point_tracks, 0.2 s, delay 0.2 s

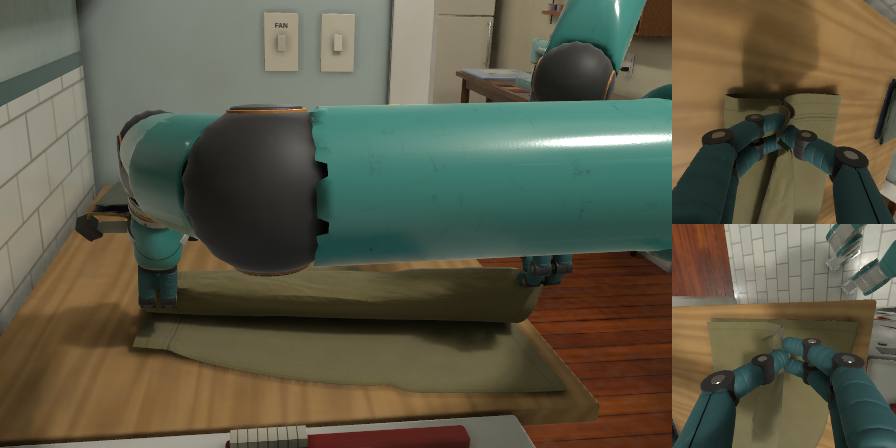R 225 53 773, 1 80 60, 13 60 -79, 0, tips 0 -4 141, 12 6 144, -12 7 145. L -212 76 812, -19 63 75, -11 -78 62, 0, tips 0 5 141, 12 -7 144, -12 -7 144. Base. Camera 412, 2 -94 -33
0: (549.8, 181.9, 0.701)
1: (528.0, 263.6, 0.781)
2: (534.2, 274.9, 0.765)
3: (0.000, -0.004, 0.141)
4: (0.012, 0.006, 0.144)
5: (-0.012, 0.007, 0.145)
10: (158.0, 223.4, 0.721)
11: (159.4, 279.1, 0.818)
12: (158.6, 292.9, 0.806)
13: (0.000, 0.005, 0.141)
14: (0.012, -0.007, 0.144)
15: (-0.012, -0.007, 0.144)
base: (0.000, 0.000, 0.000)

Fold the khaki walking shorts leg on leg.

0: (558.3, 232.1, 0.680)
1: (537.1, 307.8, 0.763)
2: (543.5, 320.8, 0.748)
3: (0.000, 0.016, 0.128)
4: (0.012, -0.014, 0.134)
5: (-0.012, -0.013, 0.134)
10: (154.1, 254.1, 0.710)
11: (159.7, 296.0, 0.814)
12: (159.1, 311.2, 0.804)
13: (0.000, -0.016, 0.128)
14: (0.012, 0.012, 0.134)
15: (-0.012, 0.011, 0.135)
